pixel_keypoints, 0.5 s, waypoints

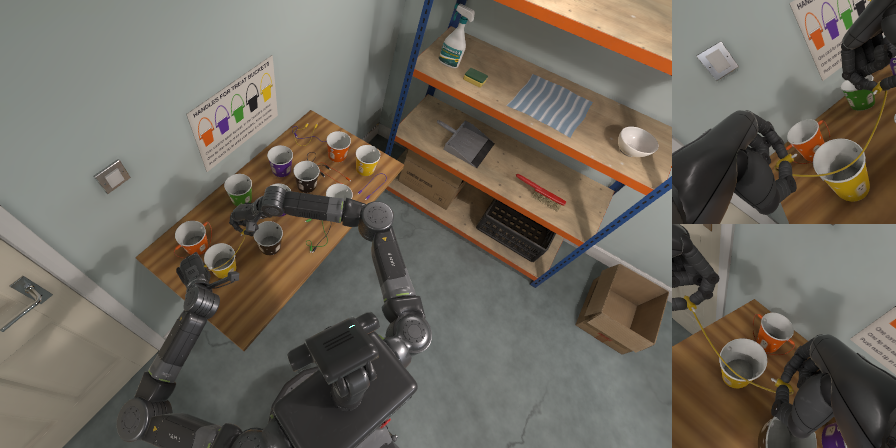R -309 29 1274, -14 65 75, -91 -39 17, 0, tips 18 36 106, 19 54 108, 6 45 63, -10 43 56, -22 41 51. L -420 136 1200, -13 13 98, 52 85 -4, 0, tips 18 -36 106, 19 -54 108, 7 -45 63, -10 -43 56, -22 -42 51. Base. Camera 2143, 7 -52 -85

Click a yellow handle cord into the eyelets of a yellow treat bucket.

R407494565409529560405525562t502512495i503485489m500500501r500500500l500500500 L366572575373580566366571564t501486492i502514490m500500500r500500500l500500501 B500500500
